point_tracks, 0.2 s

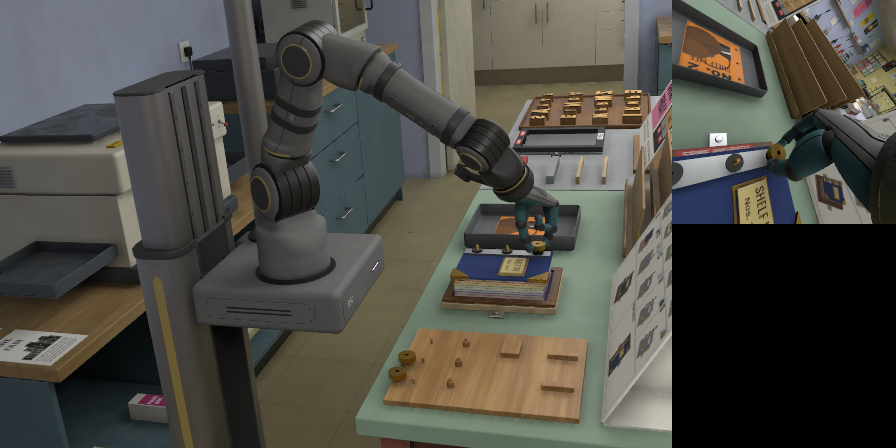R 330 31 1336, 10 94 34, 91 -22 34, 10, tips 12 23 104, 14 54 105, 5 37 54. Base. Camera 588, -10 -94 -34
0: (536.0, 171.9, 1.295)
1: (529.3, 244.2, 1.331)
2: (544.4, 240.1, 1.341)
3: (0.012, 0.023, 0.104)
4: (0.014, 0.054, 0.105)
5: (0.005, 0.037, 0.054)
base: (0.000, 0.000, 0.000)

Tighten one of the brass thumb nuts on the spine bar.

0: (534.9, 172.3, 1.294)
1: (529.5, 242.7, 1.337)
2: (542.1, 242.3, 1.334)
3: (0.016, 0.036, 0.101)
4: (0.015, 0.042, 0.101)
5: (0.005, 0.037, 0.053)
